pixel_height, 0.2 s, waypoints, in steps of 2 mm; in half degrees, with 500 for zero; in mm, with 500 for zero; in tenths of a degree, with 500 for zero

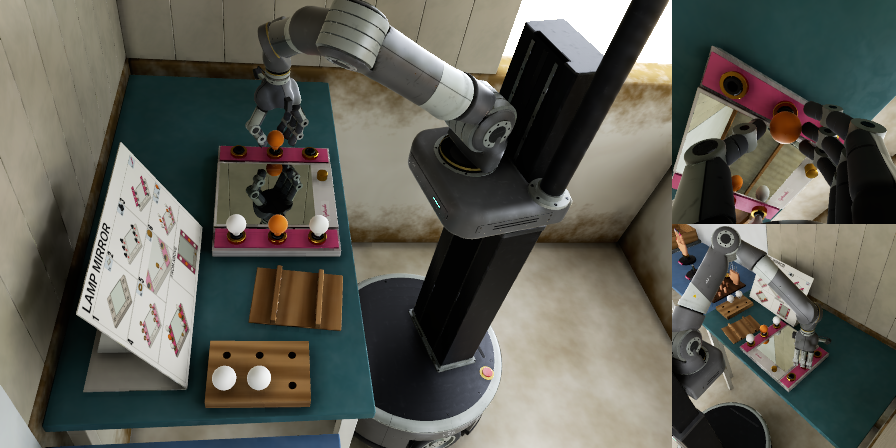R -52 987 1211, 0 100 0, 84 0 54, 48, tips 0 -37 176, 30 34 178, 0 35 178, -30 34 178. Base. Camera 1923, 8 73 68, 99 -11 0

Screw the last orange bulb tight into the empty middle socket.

R275135469500445500499t500501500i500500500m500500500r500500500 B500500500
